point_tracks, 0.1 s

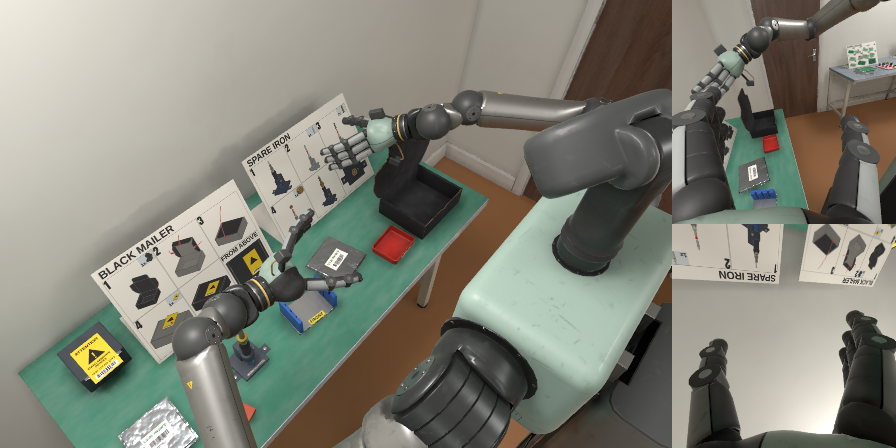R 9 -203 1197, -87 8 48, -28 73 -63, 126, tips 0 -75 145, 23 74 147, 0 74 147, -23 74 147. L -13 48 953, 76 -46 46, 63 72 -31, 126, tips 0 76 145, 23 -74 147, 0 -74 147, -23 -74 147. Base. Camera 1232, 0 -63 -78
0: (384.8, 129.7, 1.140)
1: (346.7, 120.0, 1.243)
2: (330.1, 157.9, 1.151)
3: (0.000, -0.075, 0.145)
4: (0.023, 0.074, 0.147)
5: (0.000, 0.074, 0.147)
6: (-0.023, 0.074, 0.147)
10: (277.2, 280.7, 0.897)
11: (352.4, 277.0, 0.930)
12: (304.8, 220.9, 0.975)
13: (0.000, 0.076, 0.145)
14: (0.023, -0.074, 0.147)
15: (0.000, -0.074, 0.147)
16: (-0.023, -0.074, 0.147)
base: (0.000, 0.000, 0.000)

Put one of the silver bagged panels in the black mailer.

0: (376.3, 144.3, 1.159)
1: (343.0, 144.4, 1.276)
2: (317.7, 159.0, 1.154)
10: (277.2, 280.7, 0.897)
11: (352.5, 277.0, 0.930)
12: (304.9, 220.8, 0.975)
